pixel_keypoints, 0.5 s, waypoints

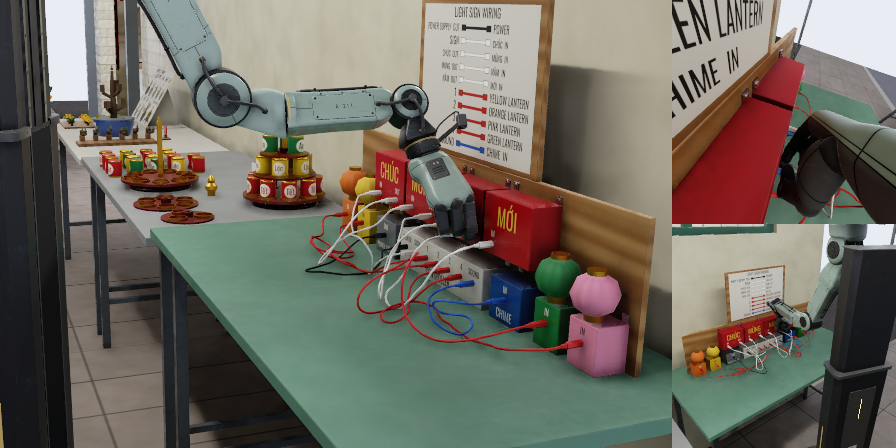R 233 24 1697, 22 86 45, 27 39 -88, 0, tips 17 46 128, 24 67 133, 8 54 76, -14 52 67. Base. Camera 546, 2 -97 -23

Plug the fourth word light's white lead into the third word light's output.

R617429500626511501630518501t505520488i505478484m500500500r500500500 B500500500
